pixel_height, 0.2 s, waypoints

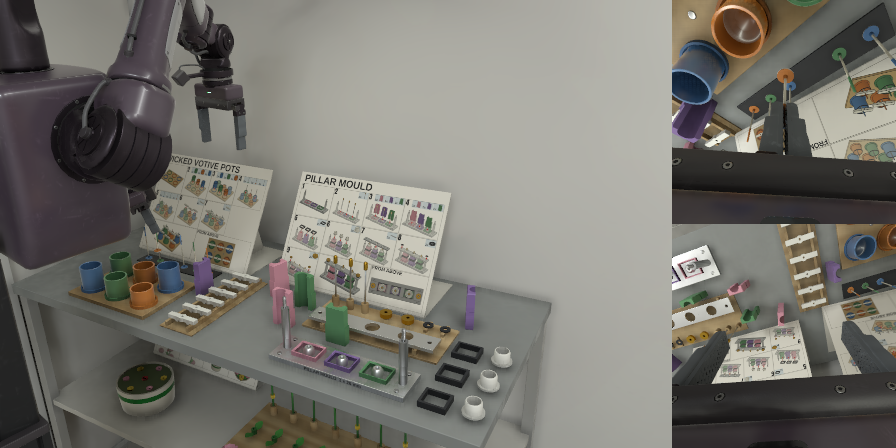R -255 308 1297, 0 100 0, -75 0 67, 110. L -504 593 1504, 30 95 8, -25 0 97, 2. Base. Camera 729, -1 37 93, 100 3 0

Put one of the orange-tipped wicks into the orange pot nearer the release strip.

R222139421500500500500 L145232136500500500498 B500500500
